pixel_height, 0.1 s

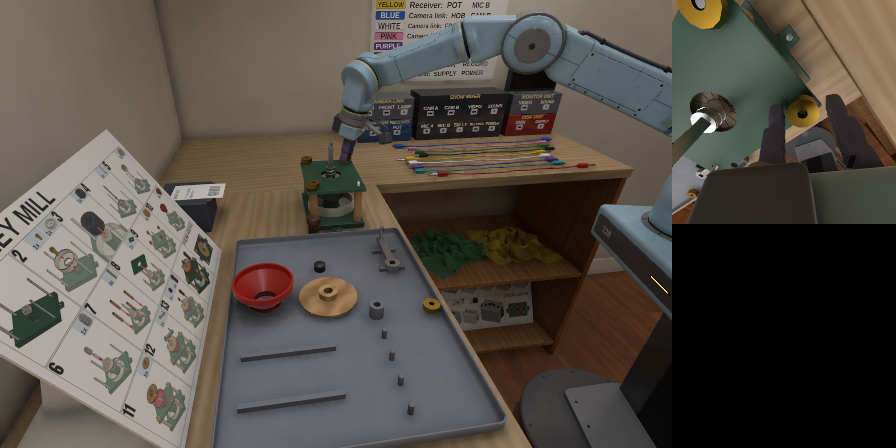R 22 331 902, -21 97 8, 35 0 94, 37. Camera 451, 0 50 86, 100 0 0

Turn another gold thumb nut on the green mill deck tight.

R346155120500453500500
